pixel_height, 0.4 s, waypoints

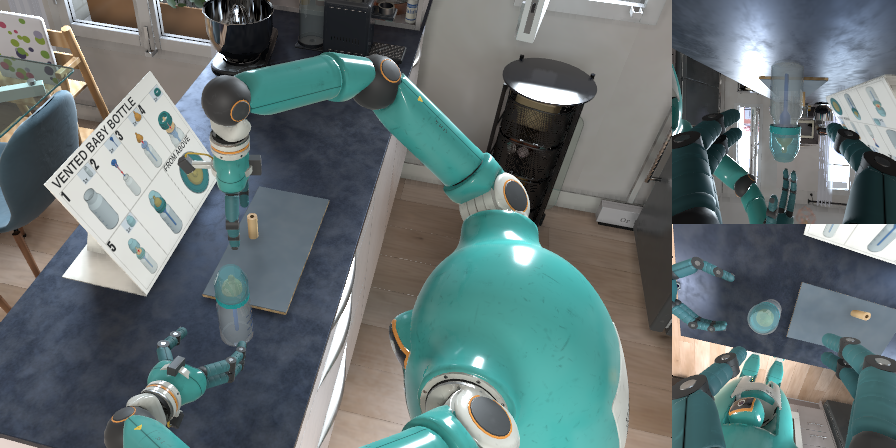R -141 724 768, -1 100 0, -7 0 100, 83, tips 0 -51 146, 12 49 146, -12 50 146. L -181 887 627, 29 34 89, -95 -1 31, 95, tips 0 57 146, 12 -56 146, -12 -56 147. Base. Camera 995, 3 69 73, 100 -4 0

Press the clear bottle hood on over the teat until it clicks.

R235219271500500500501t500500500i500500500m500500500 L206344115500500500501t500500500i500500500m500500500 B500500500
